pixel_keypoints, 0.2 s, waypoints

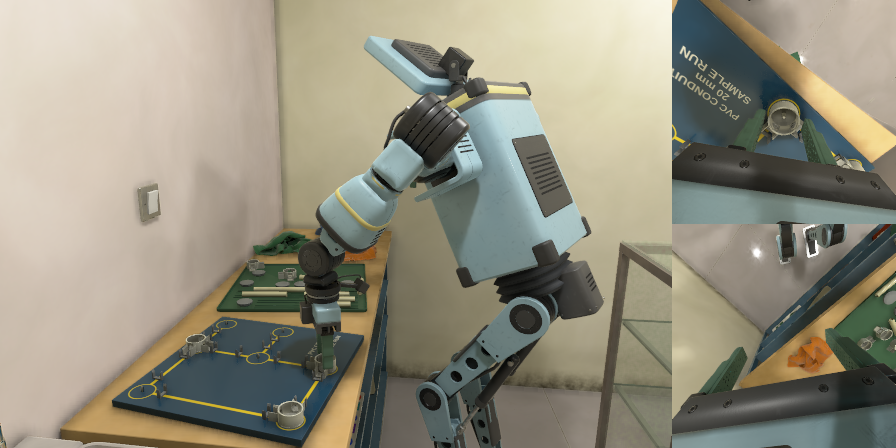R 294 -143 1642, 2 97 23, -64 19 -75, 110. L -22 263 969, 2 98 22, 20 21 -96, 52. Base. Camera 1249, -2 -97 -23

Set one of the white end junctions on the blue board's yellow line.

L486608499491706496485679502 B500500500
